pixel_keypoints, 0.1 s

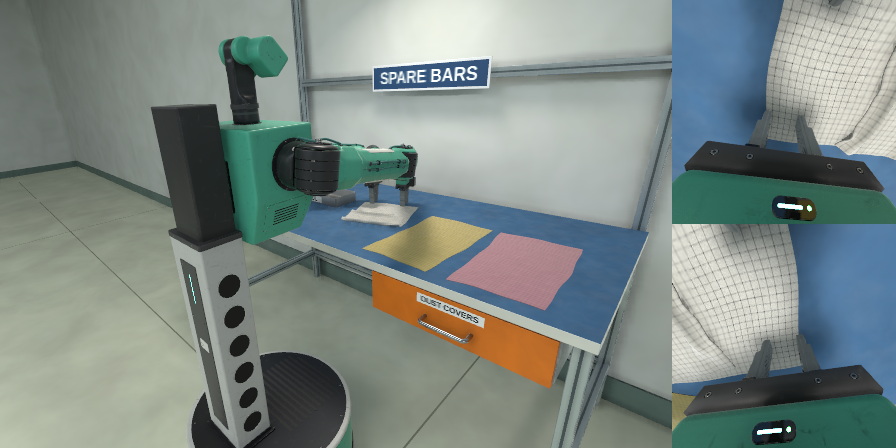R 301 -97 1619, 4 93 36, 45 -34 82, 36. L 174 -112 1682, 4 93 35, -45 34 -83, 36. Base. Camera 1332, -5 -93 -36

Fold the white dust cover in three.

R567428502566470505569465498 L536426503535466507539461500
